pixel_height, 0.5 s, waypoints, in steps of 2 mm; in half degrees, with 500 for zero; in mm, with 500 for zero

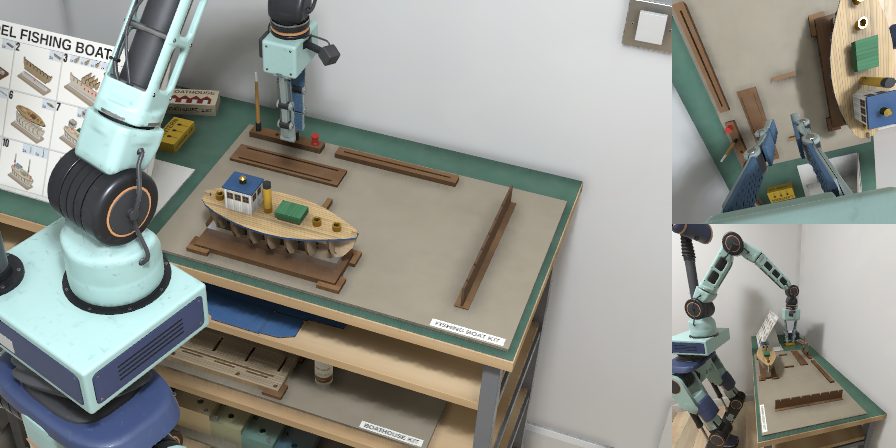R -71 1048 1533, 0 100 -1, -38 -1 -93, 26. Camera 2017, 0 64 77, 100 0 0

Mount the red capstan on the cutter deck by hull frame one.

R312109454501500499500
